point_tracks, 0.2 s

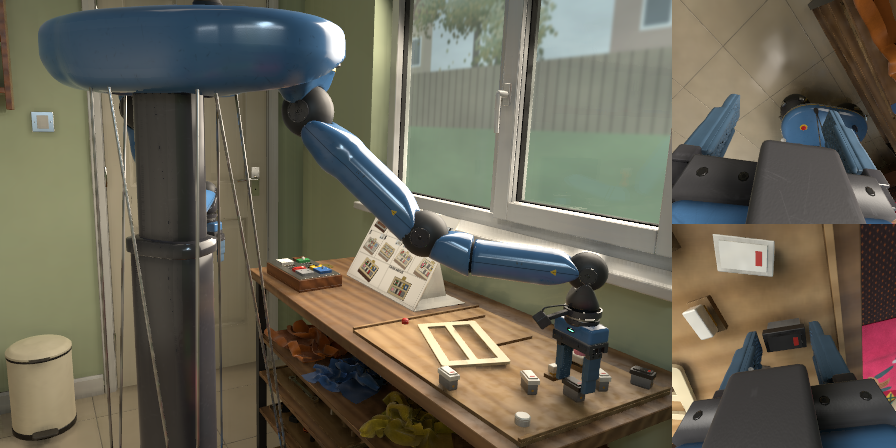R 478 311 1104, -1 98 19, 37 18 -91, 55. L -443 112 1903, -2 98 18, 94 8 -34, 94. Base. Camera 548, 2 -98 -18
0: (580.4, 321.6, 1.082)
1: (560.6, 370.6, 1.138)
2: (589.2, 387.0, 1.070)
10: (205.6, 221.2, 1.881)
11: (220.7, 257.2, 1.884)
12: (192.3, 253.8, 1.923)
base: (0.000, 0.000, 0.000)

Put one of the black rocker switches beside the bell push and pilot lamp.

0: (580.4, 321.7, 1.082)
1: (567.9, 374.9, 1.120)
2: (581.3, 382.6, 1.088)
